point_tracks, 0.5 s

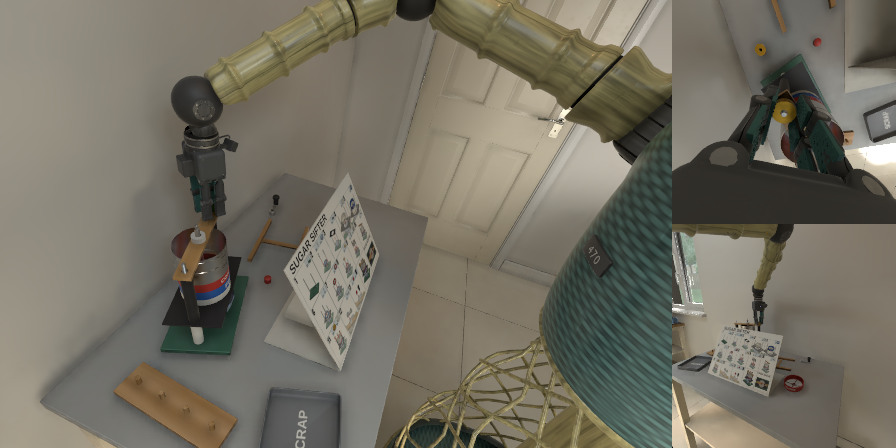R -281 -39 735, -14 78 61, 66 53 -53, 25. Base. Camera 720, 14 -78 -61
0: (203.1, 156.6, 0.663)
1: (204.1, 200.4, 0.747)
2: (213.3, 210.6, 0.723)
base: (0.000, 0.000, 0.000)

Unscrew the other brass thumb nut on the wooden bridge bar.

0: (203.3, 156.3, 0.663)
1: (198.8, 205.1, 0.731)
2: (218.2, 205.2, 0.740)
